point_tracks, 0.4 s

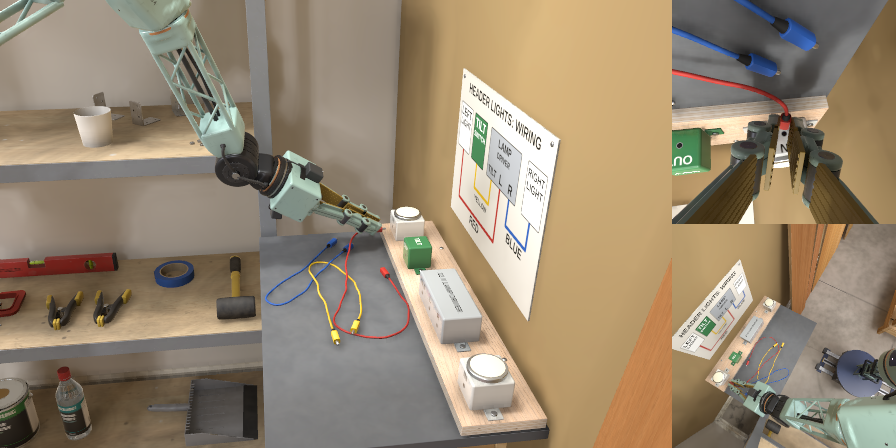R 75 -3 1386, 80 38 46, -12 -66 74, 11. Camera 689, 0 -89 -46
0: (324.8, 200.6, 1.331)
1: (369.2, 226.1, 1.375)
2: (367.1, 217.2, 1.397)

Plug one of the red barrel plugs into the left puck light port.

0: (325.9, 200.1, 1.332)
1: (369.9, 224.1, 1.379)
2: (368.6, 218.1, 1.394)
